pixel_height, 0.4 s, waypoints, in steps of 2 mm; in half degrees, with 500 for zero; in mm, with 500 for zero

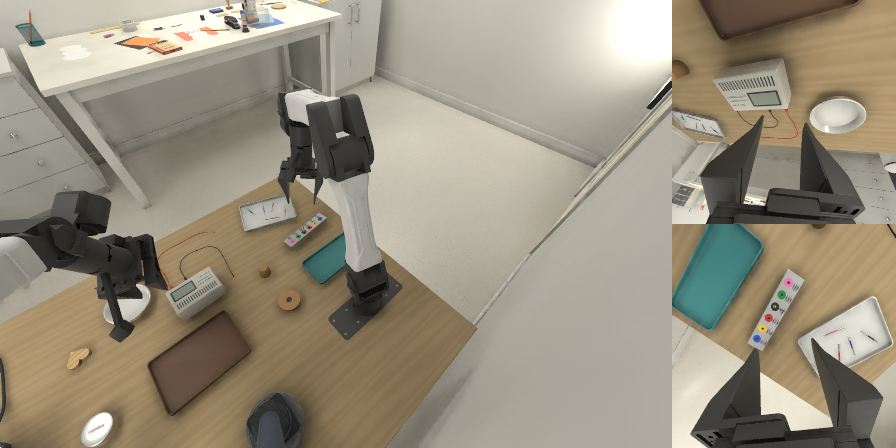R -96 544 544, -5 97 -24, -100 -6 -2, 68. L -390 539 266, 2 94 35, -95 13 -29, 51. Camera 1441, 0 77 64, 100 0 0

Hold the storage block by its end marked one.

R312202441487545500497 L212264448526526507494
